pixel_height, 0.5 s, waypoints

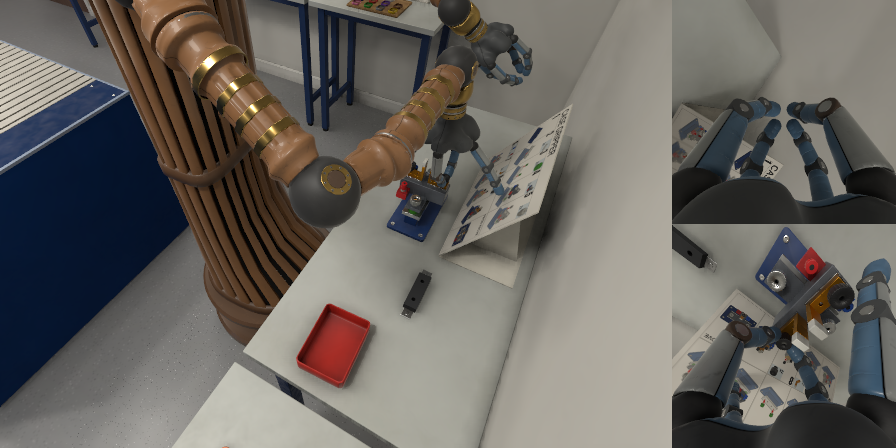R 275 688 710, 12 99 -8, 57 0 82, 19, tips 0 -19 178, 129 0 171, 1 19 178, -133 0 168. L 531 607 1054, 79 60 -8, 32 -29 90, 19, tips 0 19 179, 20 0 179, 0 -19 179, -19 0 179. Base. Camera 845, 0 78 63, 100 0 0

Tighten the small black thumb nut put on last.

R445175158499576499485t500509496i500500500m498486493r515500509 L517073238t500501500i500501500m500500500r500500500 B500500500
